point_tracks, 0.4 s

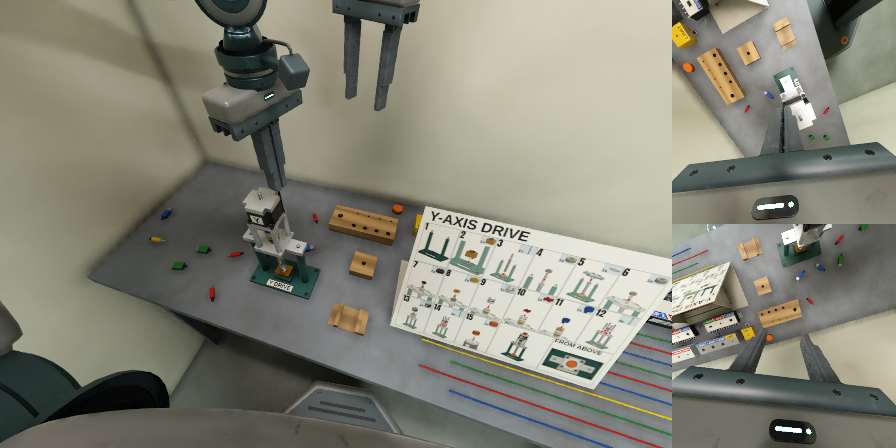R 56 -242 475, -1 64 76, -73 -53 44, 60. L -105 -76 444, 0 64 76, -56 63 -53, 3. Base. Head 9 50. Camera 1397, 0 -64 -77
0: (371.8, 14.6, 0.383)
1: (381.3, 102.2, 0.457)
2: (348.5, 89.3, 0.493)
10: (260.3, 114.2, 0.352)
11: (271.3, 183.7, 0.438)
12: (280.2, 176.7, 0.450)
base: (0.000, 0.000, 0.000)
head: (0.151, 0.872)

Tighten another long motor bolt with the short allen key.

0: (371.1, 15.0, 0.384)
1: (380.8, 102.3, 0.458)
2: (348.1, 89.6, 0.494)
10: (260.6, 118.1, 0.357)
11: (272.1, 185.8, 0.443)
12: (279.5, 179.4, 0.454)
head: (0.151, 0.870)
